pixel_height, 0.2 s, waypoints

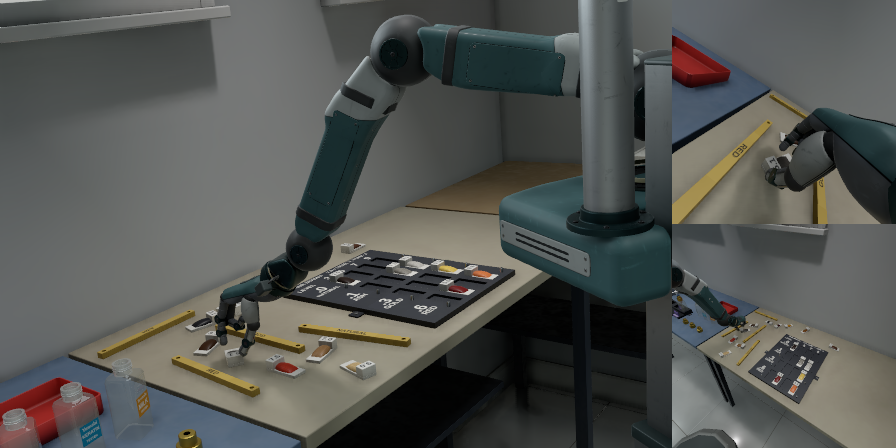R -239 541 1273, -29 95 -6, -75 -19 64, 19, tips 15 23 124, 15 71 125, 6 43 74. Base. Camera 582, -3 26 96, 99 11 0

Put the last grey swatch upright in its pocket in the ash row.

R234349028500500500493t501505500i500495500m500500500 B500500500
